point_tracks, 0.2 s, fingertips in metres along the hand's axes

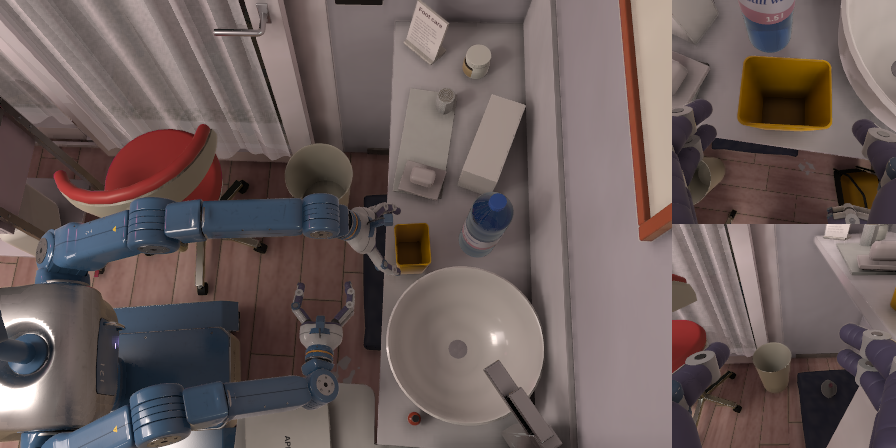R -26 149 1400, 6 -81 58, 100 2 -7, 90, tips 0 -54 146, 12 53 147, -12 53 147. L 121 36 1316, 64 21 74, 3 95 -30, 114, tips 0 66 145, 12 -65 146, -12 -65 147. Camera 1416, -6 -30 -95
0: (319.8, 337.4, 1.330)
1: (299.6, 288.0, 1.404)
2: (347.9, 289.5, 1.396)
3 thumb: (0.000, -0.054, 0.146)
4 index: (0.012, 0.053, 0.147)
5 middle: (-0.012, 0.053, 0.147)
10: (357.5, 228.1, 1.227)
11: (393.9, 270.5, 1.295)
12: (390.0, 210.0, 1.336)
13 thumb: (0.000, 0.066, 0.145)
14 index: (0.012, -0.065, 0.146)
15 middle: (-0.012, -0.065, 0.147)

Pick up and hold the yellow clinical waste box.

0: (319.8, 337.3, 1.330)
1: (299.5, 287.9, 1.404)
2: (347.8, 289.3, 1.396)
3 thumb: (0.000, -0.055, 0.146)
10: (360.0, 228.7, 1.236)
11: (395.9, 268.5, 1.305)
12: (392.2, 212.8, 1.343)
13 thumb: (0.000, 0.061, 0.145)
14 index: (0.012, -0.059, 0.146)
15 middle: (-0.012, -0.061, 0.147)
